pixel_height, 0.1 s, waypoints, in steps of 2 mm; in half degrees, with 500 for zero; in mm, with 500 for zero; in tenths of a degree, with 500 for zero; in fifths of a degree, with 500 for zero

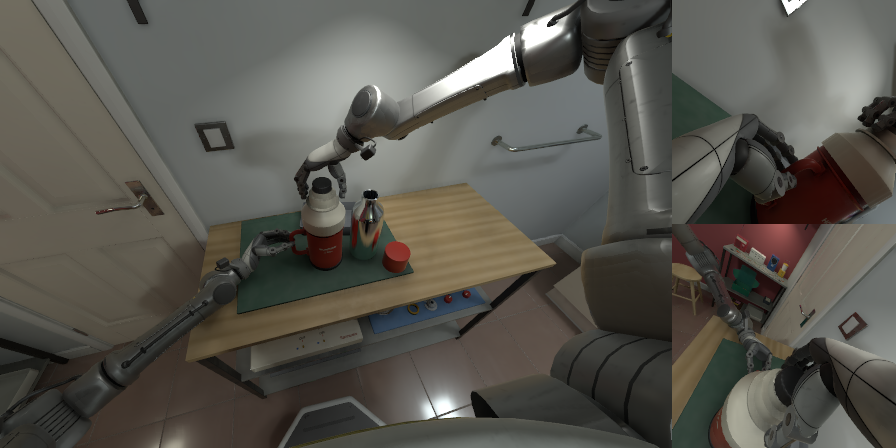R -34 370 469, 0 100 0, -99 0 11, 83, tips 11 1 134, 25 101 135, 6 101 136, -11 101 132. L -142 535 447, 98 0 20, 20 -1 -98, 8, tips 16 -36 134, 31 -59 135, 6 -60 135, -11 -60 131. Base. Head -11 46. Camera 1498, 0 72 70, 100 0 0

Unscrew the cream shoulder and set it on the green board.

R322193564500500500499t500500500i500500500m500500500r500500500 L289239482501499501492t497458479i491517492m500512494r500503499 B500500500 E503496
